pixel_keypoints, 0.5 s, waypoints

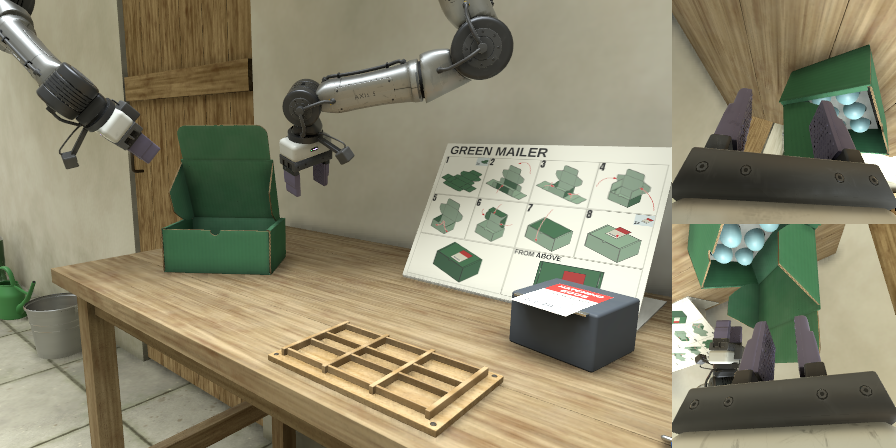R -376 -145 996, 51 49 71, -65 -31 69, 24. L -60 -86 1050, 0 83 56, -76 36 -54, 60. Base. Camera 291, 0 -98 -18

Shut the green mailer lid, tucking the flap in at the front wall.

R291269582339336533344326539 L476377657473458599479451624 B500500500
